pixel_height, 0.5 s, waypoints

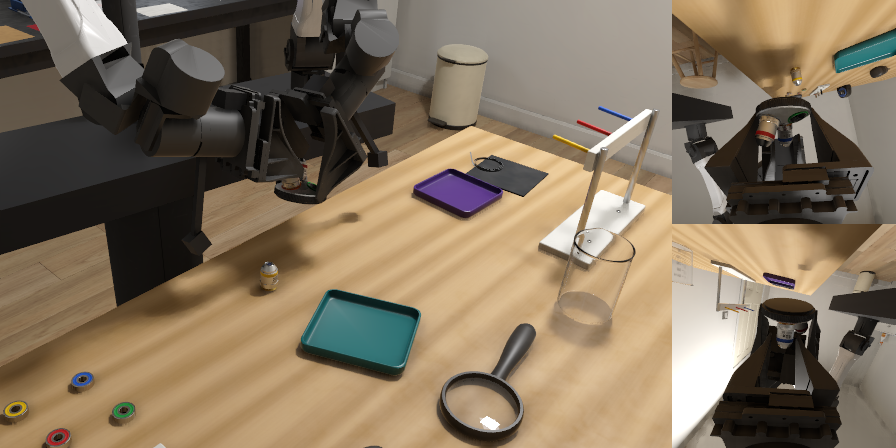R -40 384 755, 76 25 60, -64 14 76, 32. L -21 416 769, -51 52 -68, 75 -12 -65, 69. Camera 510, 3 52 85, 100 -6 0

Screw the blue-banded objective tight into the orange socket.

R287165130490442501486 L305183103506563494490
